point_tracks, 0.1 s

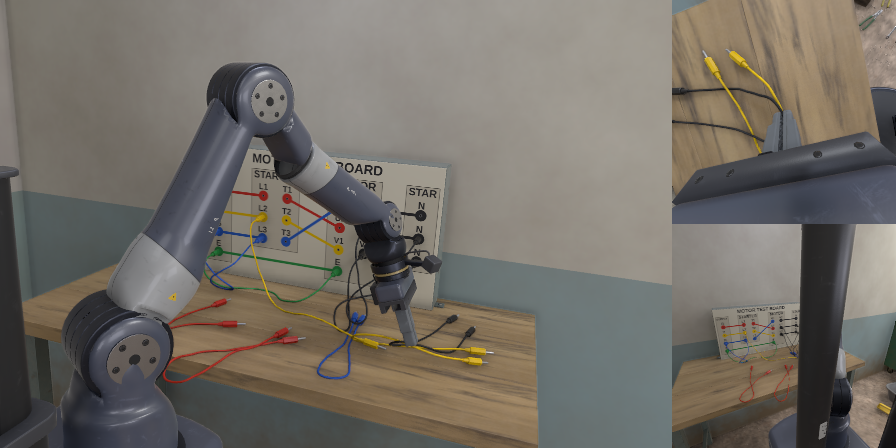R 137 210 994, 27 95 14, -30 22 -93, 2. Base. Camera 503, 5 -97 -25
0: (392.4, 275.7, 0.978)
1: (410.4, 334.4, 1.005)
2: (408.3, 339.5, 0.984)
base: (0.000, 0.000, 0.000)

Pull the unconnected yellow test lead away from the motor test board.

0: (395.3, 283.2, 0.945)
1: (413.7, 343.4, 0.973)
2: (412.2, 348.4, 0.954)
